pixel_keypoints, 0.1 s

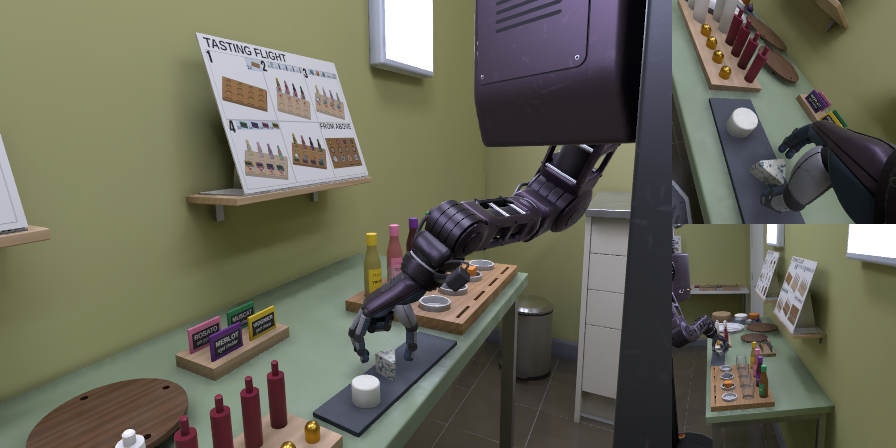R 72 184 613, 5 98 18, -99 2 13, 49, tips 13 9 105, 20 70 105, 6 70 105, -8 34 55, -18 33 50. Base. Camera 1178, -4 -98 -18

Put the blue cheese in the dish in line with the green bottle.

R547572500575693500523692500t500500500i500500500m500500500r500499500l500500500 B500500500
